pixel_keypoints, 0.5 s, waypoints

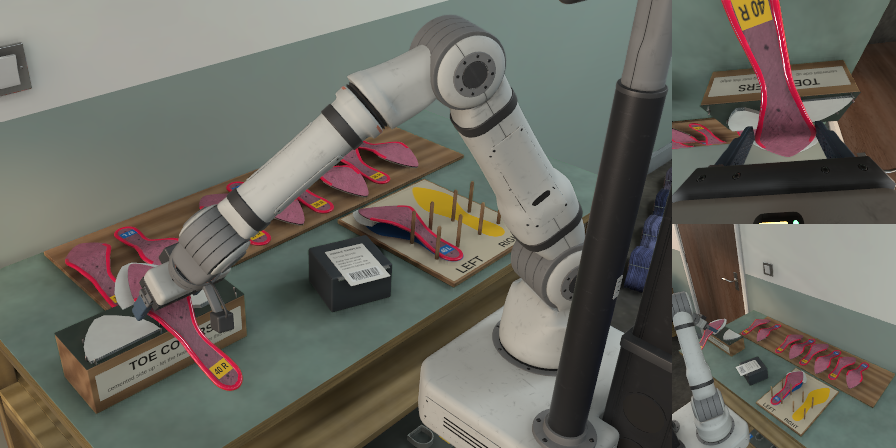R -249 111 1125, -44 41 80, -74 34 -58, 84. Base. Camera 833, 1 -86 -51

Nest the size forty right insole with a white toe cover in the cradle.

R431494593435530582383563591 B500500500
